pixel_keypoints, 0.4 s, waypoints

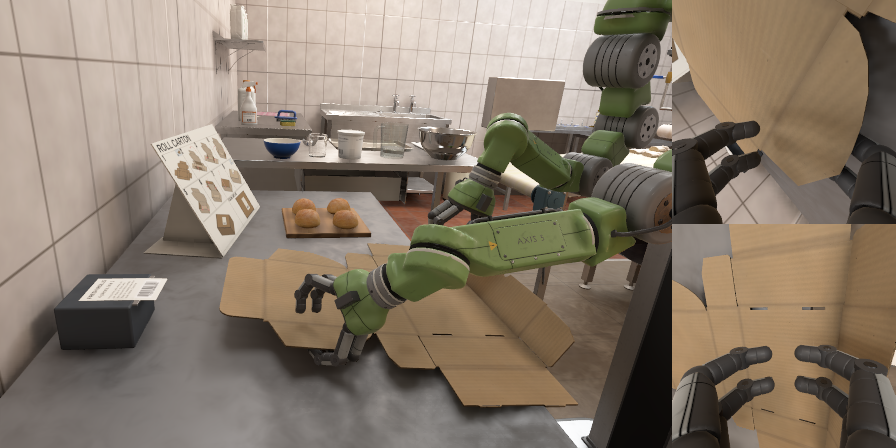R 239 48 914, -40 88 25, 91 33 27, 21, tips 18 -19 131, 18 18 131, -18 19 131, -18 -18 131. L -40 169 682, -69 50 52, 32 86 -40, 48, tips 19 32 131, 18 -32 131, -18 -32 131, -18 32 131. Base. Camera 404, 5 -94 -33

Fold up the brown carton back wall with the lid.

R617490516580555512593565511t500500500i500499500m500500500r500501500 L528610500480685501469628499t500500500i500500500m500500500r500499500 B500500500
